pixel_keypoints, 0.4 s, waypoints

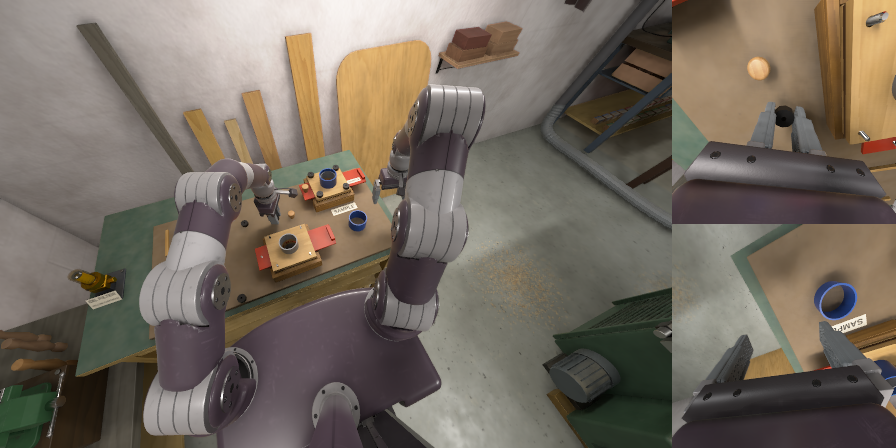R 188 -94 788, 0 53 85, -99 13 -8, 94. L -229 -24 848, 0 53 85, -7 84 -53, 26. Base. Camera 1612, 0 -54 -84

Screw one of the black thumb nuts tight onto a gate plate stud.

R560422500567456500536462500 L445455411450492430453485414 B500500500
